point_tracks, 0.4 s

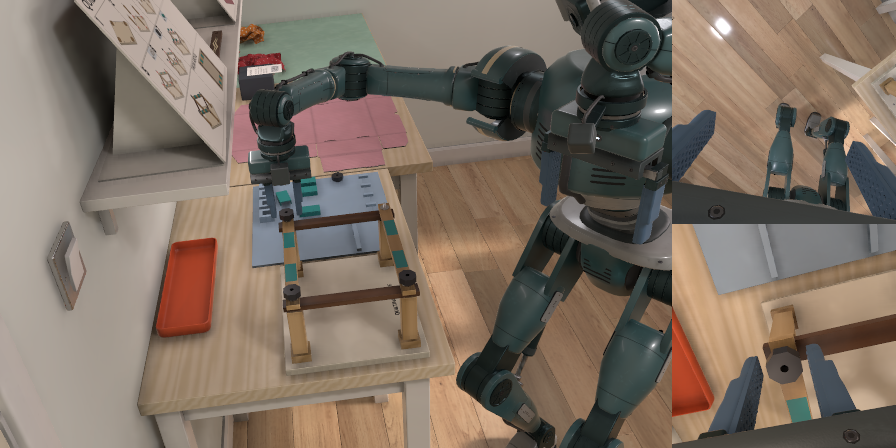R -96 -29 1291, 8 83 55, 99 -11 3, 38. L 301 -14 787, 8 83 55, -65 -37 66, 110. Base. Camera 840, -8 -83 -55
0: (277.2, 152.2, 1.226)
1: (270.1, 209.7, 1.290)
2: (300.0, 206.2, 1.292)
10: (606.8, 116.6, 0.722)
11: (544.9, 192.0, 0.830)
12: (645.4, 232.1, 0.744)
base: (0.000, 0.000, 0.000)

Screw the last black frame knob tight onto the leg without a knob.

0: (289.1, 137.5, 1.285)
1: (282.5, 195.6, 1.341)
2: (309.0, 187.6, 1.360)
10: (607.0, 116.4, 0.722)
11: (545.1, 191.8, 0.830)
12: (645.6, 232.0, 0.744)
